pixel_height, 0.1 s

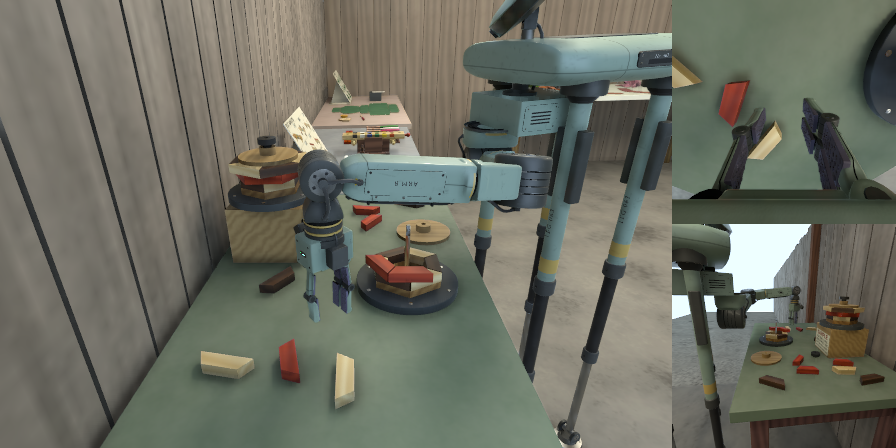R -31 442 615, 0 100 1, 82 -1 57, 47. Base. Camera 531, -2 42 91, 100 4 0

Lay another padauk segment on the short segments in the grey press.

R311317078499518501500 B500500500
